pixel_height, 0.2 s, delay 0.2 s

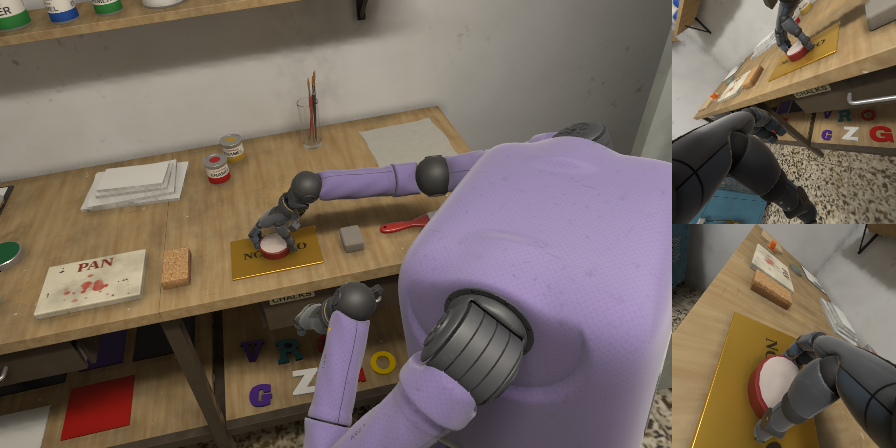R -226 857 958, -1 100 0, -95 -1 31, 76, tips 16 -6 106, 26 85 107, 7 85 107. L -101 857 668, 0 100 0, 83 0 -56, 83, tips 17 11 104, 26 -92 107, 7 -92 107. Camera 881, -6 64 76, 100 9 0

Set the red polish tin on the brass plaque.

R275244022500500499507t501491496i500511498m500512497 L323336024500500500500
